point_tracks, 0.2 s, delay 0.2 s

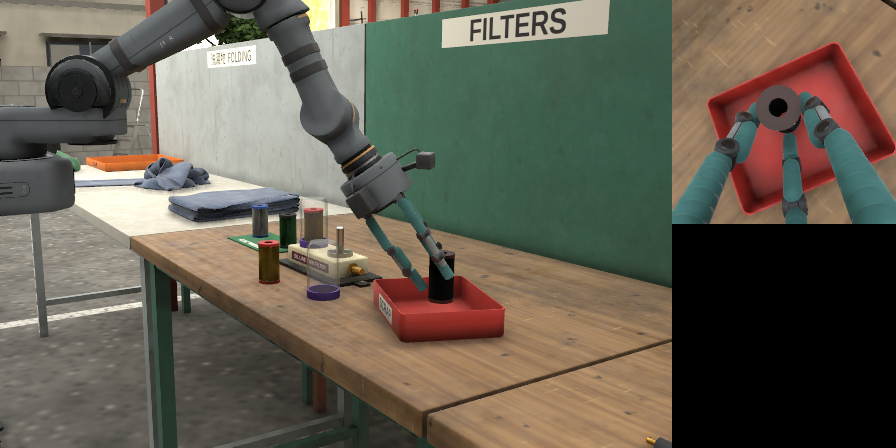R 159 76 1133, 57 82 10, 35 -13 -93, 46. Camera 357, 0 -98 -18
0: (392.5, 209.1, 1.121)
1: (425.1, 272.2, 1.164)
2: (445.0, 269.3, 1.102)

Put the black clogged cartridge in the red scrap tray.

0: (392.1, 226.5, 1.127)
1: (425.0, 289.1, 1.166)
2: (443.7, 286.8, 1.108)
